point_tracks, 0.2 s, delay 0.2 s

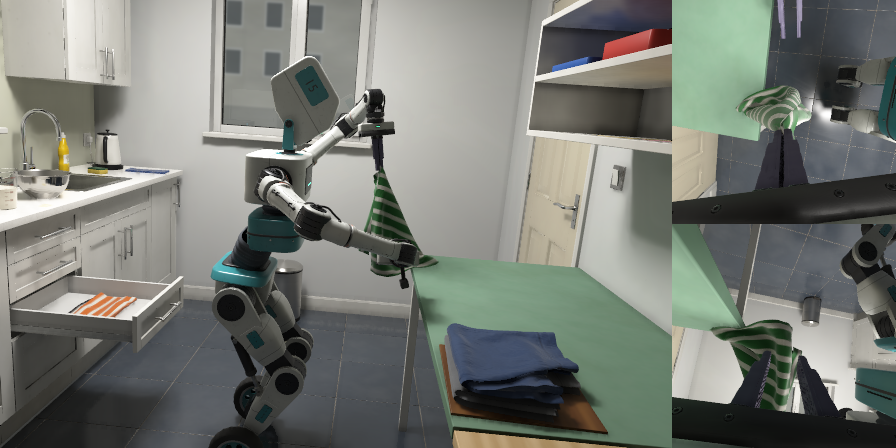R 181 125 1816, -8 14 99, -100 -5 -8, 40. L 163 -213 2016, 9 99 13, -98 11 -19, 2. Base. Camera 1353, 7 -98 -20
0: (395.2, 257.2, 1.698)
1: (397.0, 260.4, 1.819)
2: (379.5, 259.5, 1.814)
10: (375.8, 134.3, 2.000)
11: (375.5, 166.7, 2.014)
12: (381.2, 166.2, 2.018)
base: (0.000, 0.000, 0.000)

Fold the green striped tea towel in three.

0: (395.0, 257.2, 1.698)
1: (396.8, 260.4, 1.819)
2: (379.4, 259.5, 1.814)
10: (375.7, 134.2, 2.000)
11: (375.2, 166.7, 2.014)
12: (381.3, 166.1, 2.018)
base: (-0.056, 0.000, 0.000)
